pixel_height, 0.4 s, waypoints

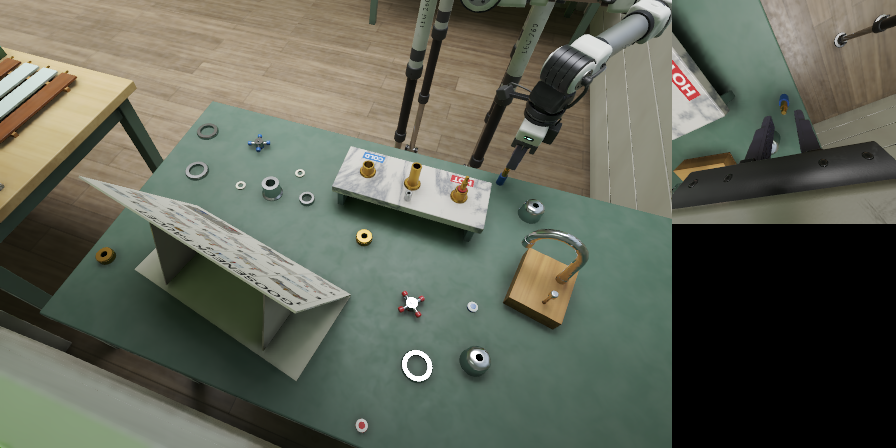R 401 628 577, 0 100 -1, 53 1 85, 30. Base. Camera 719, 0 84 54, 100 0 0

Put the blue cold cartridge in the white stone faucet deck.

R506168051500500500500
